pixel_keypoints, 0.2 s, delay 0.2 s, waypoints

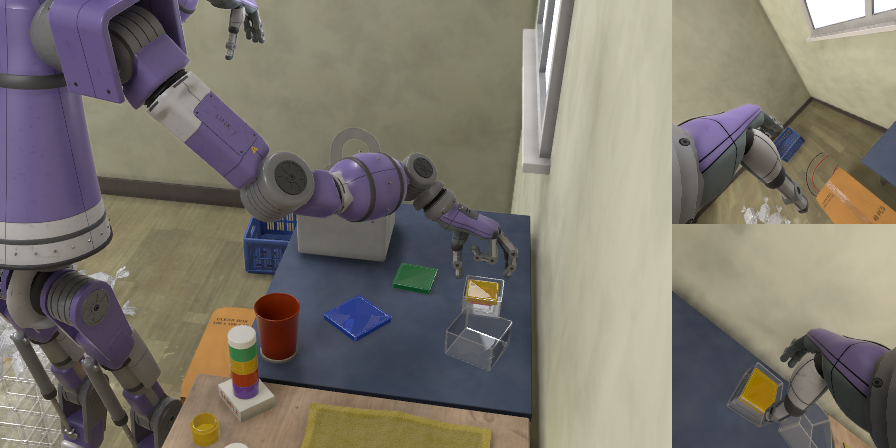R 274 86 1523, 17 94 30, 95 -8 -31, 72, tips 14 2 125, 24 90 126, 6 88 125, -10 40 64. L -196 -382 1764, 0 85 53, -46 47 -75, 96, tips 15 12 123, 21 -106 124, 4 -106 125, -13 -107 122. Camera 958, 0 -85 -53

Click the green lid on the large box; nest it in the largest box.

R639440488617538488677522501t500492500i500509500m500511500r500500501 L405151500
